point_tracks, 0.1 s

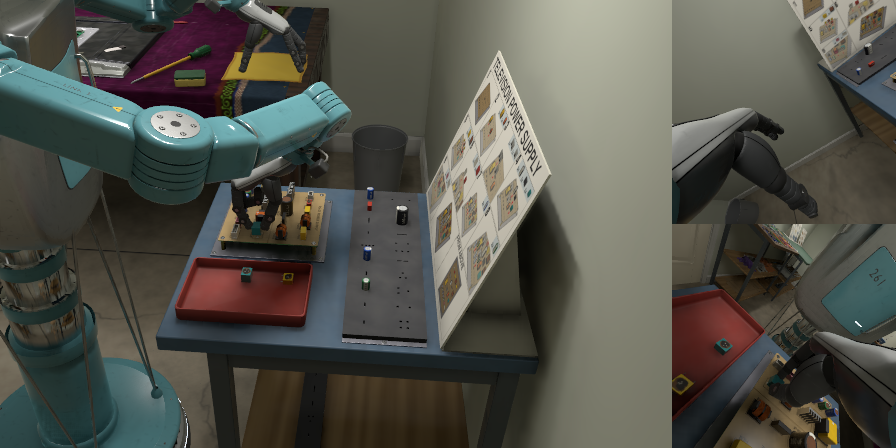R -130 -3 1077, -2 83 56, -100 -4 2, 2, tips 16 35 124, 15 61 125, 6 45 63. L -132 -325 1341, -2 83 56, -99 4 -10, 96, tips 15 12 123, 21 -106 124, 4 -106 125. Base. Camera 654, 2 -83 -56
0: (252.8, 157.3, 1.009)
1: (263.3, 221.6, 1.077)
2: (249.7, 221.1, 1.077)
3: (0.016, 0.035, 0.124)
4: (0.015, 0.061, 0.125)
5: (0.006, 0.045, 0.063)
10: (268.7, 6.4, 1.274)
11: (242.4, 65.9, 1.335)
12: (298.9, 65.0, 1.347)
13: (0.015, 0.012, 0.123)
14: (0.021, -0.106, 0.124)
15: (0.004, -0.106, 0.125)
base: (0.000, 0.000, 0.000)

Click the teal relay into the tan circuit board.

0: (252.8, 158.4, 1.010)
1: (262.6, 222.6, 1.078)
2: (250.6, 222.1, 1.078)
3: (0.017, 0.043, 0.122)
4: (0.016, 0.052, 0.123)
10: (268.6, 6.3, 1.274)
11: (242.3, 65.9, 1.335)
12: (298.8, 64.9, 1.347)
